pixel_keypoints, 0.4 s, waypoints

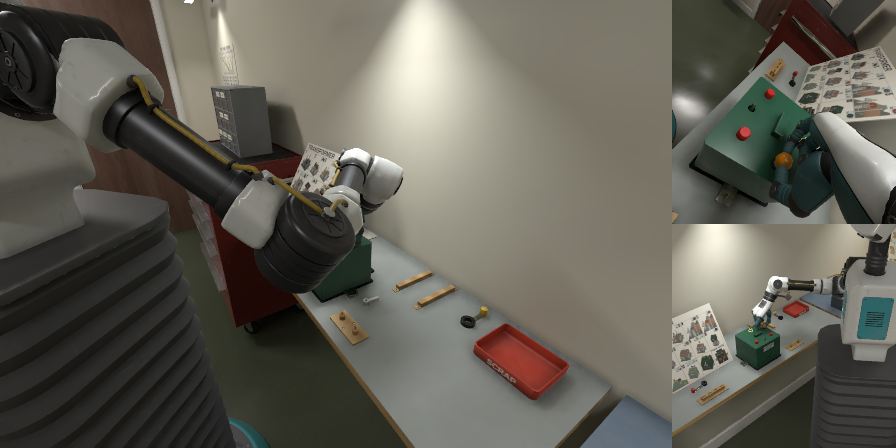R 32 45 803, 2 89 45, -52 -38 77, 7, tips 18 31 106, 19 61 108, 7 45 62, -11 42 56, -22 42 51. Base. Camera 1333, -3 -90 -44

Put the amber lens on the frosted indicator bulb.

R511466508513532511510527503t500506497i501491496m500500500r500500500l500500500 B500500500
